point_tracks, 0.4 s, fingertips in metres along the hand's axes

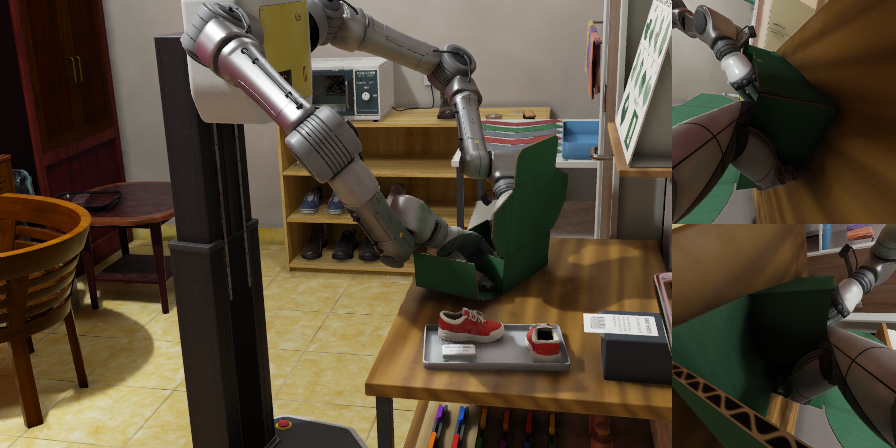R 322 121 1733, 65 73 -21, 53 -23 82, 0, tips 18 44 133, 23 57 136, 7 55 133, -12 52 129. L 422 70 1887, 49 86 -15, 62 -22 75, 13, tips 14 -26 135, 23 -51 133, 7 -60 135, -12 -62 131. Base. Camera 673, -5 -95 -30
0: (450.9, 238.9, 1.758)
1: (488.1, 282.9, 1.725)
2: (491.7, 280.1, 1.741)
3 thumb: (0.018, 0.044, 0.133)
4 index: (0.023, 0.057, 0.136)
5 middle: (0.007, 0.055, 0.133)
6 ring: (-0.012, 0.052, 0.129)
10: (494.3, 208.3, 1.906)
11: (524.9, 252.0, 1.900)
12: (518.3, 255.6, 1.875)
13 thumb: (0.014, -0.026, 0.135)
14 index: (0.023, -0.051, 0.133)
15 middle: (0.007, -0.060, 0.135)
16 ring: (-0.012, -0.062, 0.131)
base: (0.000, 0.000, 0.000)

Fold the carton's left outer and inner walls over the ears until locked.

0: (450.1, 245.1, 1.761)
1: (489.1, 287.5, 1.726)
2: (492.5, 284.7, 1.743)
3 thumb: (0.022, 0.082, 0.111)
4 index: (0.020, 0.032, 0.123)
5 middle: (0.006, 0.048, 0.129)
6 ring: (-0.011, 0.050, 0.128)
10: (505.1, 205.0, 1.880)
11: (525.0, 253.9, 1.889)
12: (521.1, 256.2, 1.874)
13 thumb: (0.015, -0.037, 0.132)
14 index: (0.024, -0.051, 0.133)
15 middle: (0.006, -0.051, 0.134)
16 ring: (-0.012, -0.052, 0.131)
